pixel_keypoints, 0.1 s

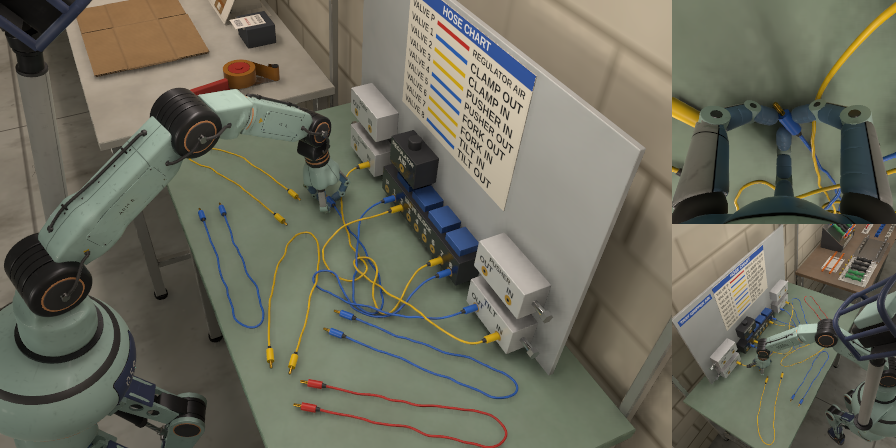R -19 -54 1643, 16 65 74, 82 33 -47, 18, tips 0 -16 132, 16 9 133, -15 8 132. Base. Camera 1105, 0 -72 -70

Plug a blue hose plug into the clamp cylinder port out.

R483417501487464500497470502t500499500i498499499m501500500 B500500500
